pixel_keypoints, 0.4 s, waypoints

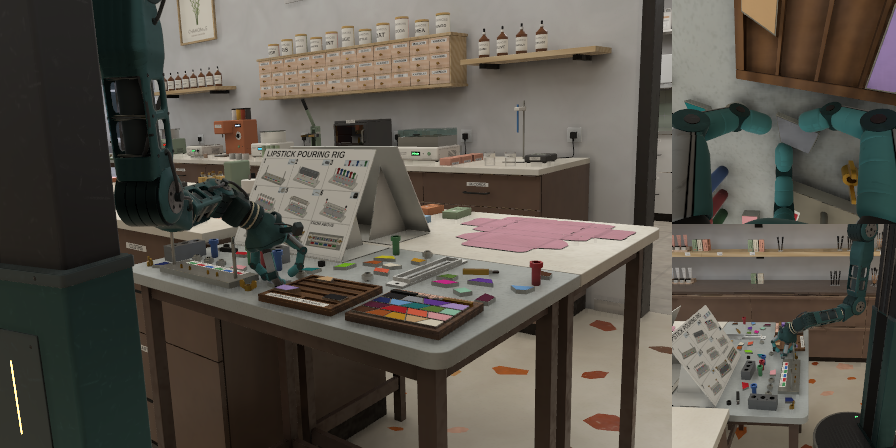R -112 125 1326, 32 90 31, -83 42 -36, 30, tips 0 -22 135, 21 12 137, -21 12 137. Base. Camera 362, -5 -98 -18

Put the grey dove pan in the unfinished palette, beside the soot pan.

R428509500455577497441587502t500502499i492495495m508495495
